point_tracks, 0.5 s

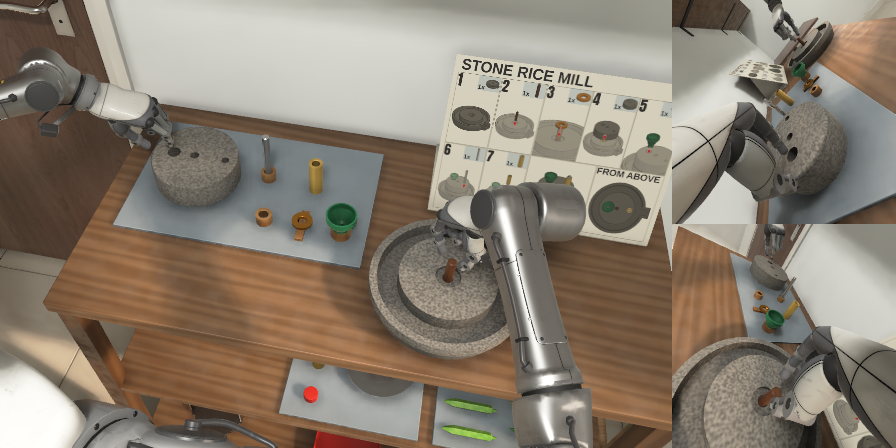R 190 52 1010, -3 62 78, -61 -63 48, 16, tips 15 28 134, 17 73 135, 7 47 79, -11 44 71. L -347 -156 1191, 21 42 88, -97 4 22, 19, tips 15 -26 134, 16 -75 136, 7 -47 80, -11 -44 72. Camera 934, 2 -63 -78
0: (465.5, 207.3, 0.916)
1: (458.8, 261.8, 1.001)
2: (443.3, 247.3, 1.019)
3: (0.015, 0.028, 0.134)
4: (0.017, 0.073, 0.135)
5: (0.007, 0.047, 0.079)
6: (-0.011, 0.044, 0.071)
10: (123.3, 105.3, 1.086)
11: (146.3, 142.8, 1.196)
12: (164.5, 141.4, 1.187)
13: (0.015, -0.026, 0.134)
14: (0.016, -0.075, 0.136)
15: (0.007, -0.047, 0.080)
16: (-0.011, -0.044, 0.072)

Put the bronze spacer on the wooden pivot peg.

0: (403.4, 167.9, 0.938)
1: (401.2, 229.6, 1.016)
2: (382.7, 208.9, 1.042)
3: (0.014, 0.017, 0.134)
4: (0.016, 0.084, 0.135)
5: (0.007, 0.047, 0.080)
10: (123.1, 105.3, 1.086)
11: (146.2, 142.8, 1.196)
12: (164.4, 141.4, 1.188)
13: (0.014, -0.026, 0.135)
